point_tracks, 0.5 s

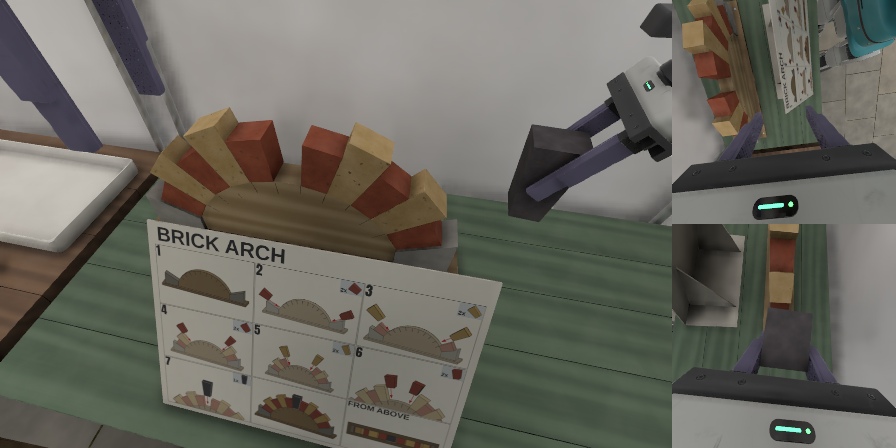R 297 -71 485, -46 46 76, 32 -72 62, 57. L -188 -101 281, 4 66 75, -22 74 -64, 80. Base. Head 0 49. Camera 1369, 0 -66 -76
0: (629.9, 117.7, 0.393)
1: (538.6, 192.0, 0.461)
2: (535.3, 159.2, 0.508)
10: (3.8, -88.9, 0.191)
11: (72.4, 137.5, 0.249)
12: (148.8, 77.5, 0.313)
base: (0.000, 0.000, 0.000)
head: (0.001, 0.855)

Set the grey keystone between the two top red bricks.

0: (584.9, 38.0, 0.344)
1: (488.7, 131.1, 0.414)
2: (489.5, 104.3, 0.455)
10: (1.9, -88.4, 0.190)
11: (71.3, 138.4, 0.248)
12: (147.9, 78.0, 0.312)
head: (0.002, 0.855)
